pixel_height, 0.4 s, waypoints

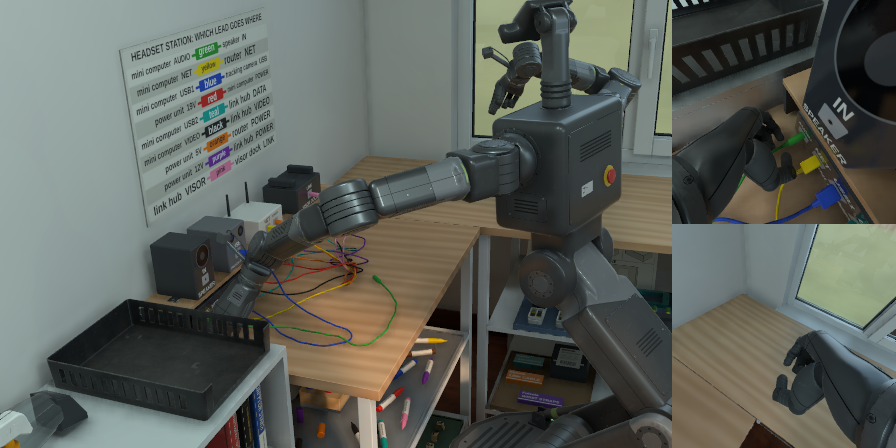R 404 580 2172, -40 91 9, 20 -1 98, 6, tips 18 32 107, 18 63 107, 7 44 74, -10 40 66, -21 39 59. L -309 878 1570, -30 84 46, 50 -27 82, 10, tips 17 -29 106, 18 -65 107, 6 -44 71, -10 -40 65, -22 -39 59. Base. Camera 907, -2 38 92, 100 6 0

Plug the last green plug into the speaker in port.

R489113327499501500501t500499500i500500500m500500500r500500500l501500500 L222319043500500500499t500499500i500500500m500500503r500500501l500500500 B500500499
